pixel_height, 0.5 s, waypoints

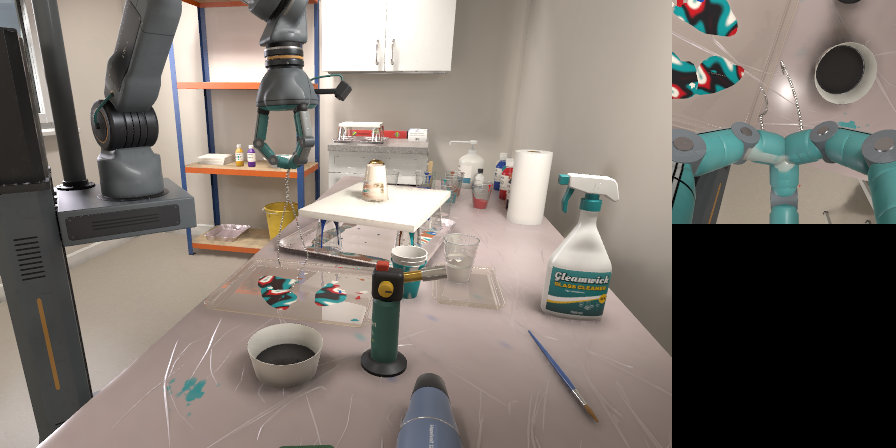R -71 113 685, 5 100 -6, -37 -4 -93, 0, tips 0 -6 134, 6 4 134, -7 4 135. Camera 401, 0 29 96, 100 -1 0

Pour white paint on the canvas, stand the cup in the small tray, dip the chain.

R283161312495495497500t500507495i490495493m510494492
